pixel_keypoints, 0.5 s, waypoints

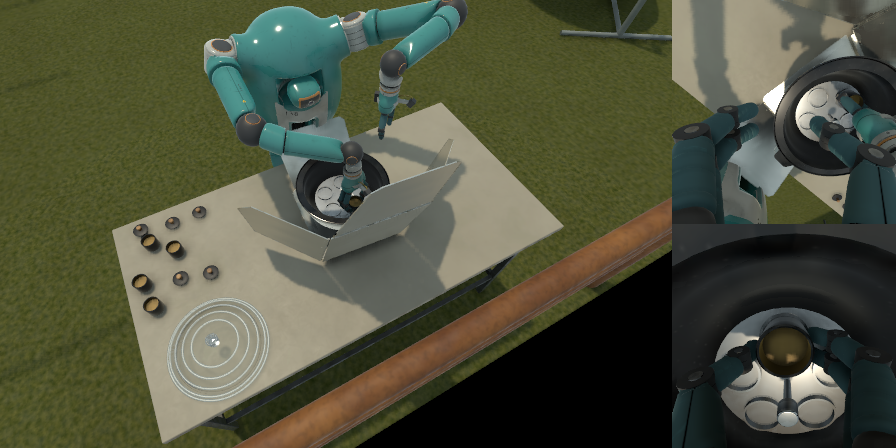R 67 -76 1293, 9 59 80, -77 56 -32, 43, tips 0 -30 145, 12 30 147, -12 30 146. L 158 -317 1203, 0 52 85, -29 82 -50, 51, tips 0 35 146, 12 -33 147, -12 -34 147. Base. Camera 1185, 0 -52 -85

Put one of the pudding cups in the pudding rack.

R516433503523462501513473505t500503500i500496499m500496499 L551311500544367498550342502t500500500i500500500m500500500
